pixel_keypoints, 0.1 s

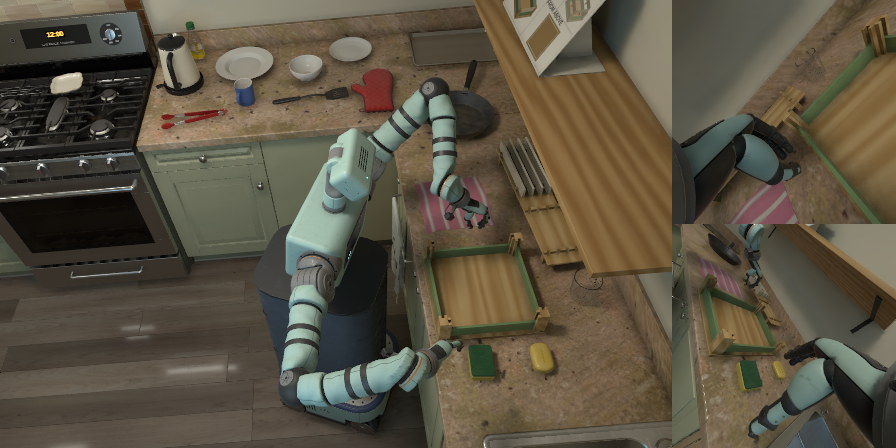R 257 331 1383, 24 52 82, 74 -64 19, 81, tips 13 -10 103, 18 89 104, 3 90 105. L 433 5 1767, 11 66 74, -99 10 6, 14, tips 13 -26 104, 17 -53 105, 3 -53 105. Base. Camera 2421, -7 -65 -76

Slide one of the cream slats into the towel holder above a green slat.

R600676500589723500618680500t500500500i500500500m500500500 L648448513639489512652486512t500500500i500500500m500500500 B500500500
